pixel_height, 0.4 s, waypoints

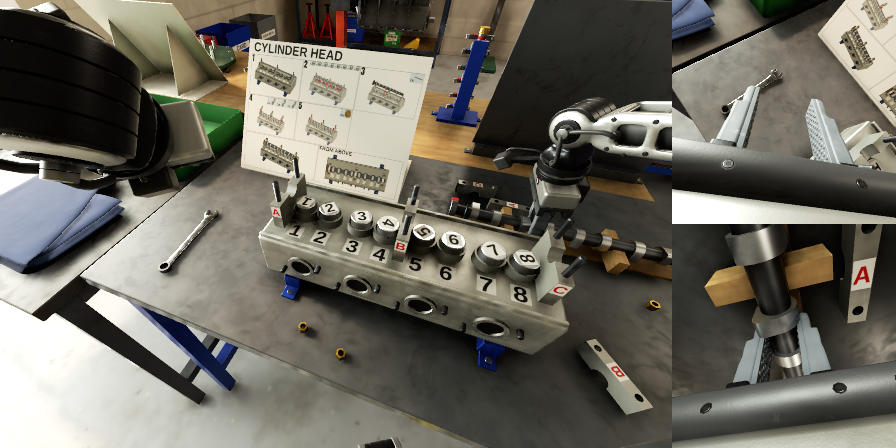R 388 397 375, 15 99 -5, 35 0 94, 24. L -206 194 293, -31 65 70, 91 0 41, 45. Base. Head -9 46. Camera 433, 0 72 69, 100 0 0

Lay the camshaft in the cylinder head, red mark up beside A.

R544188138498500495477 L168161239 B500500500
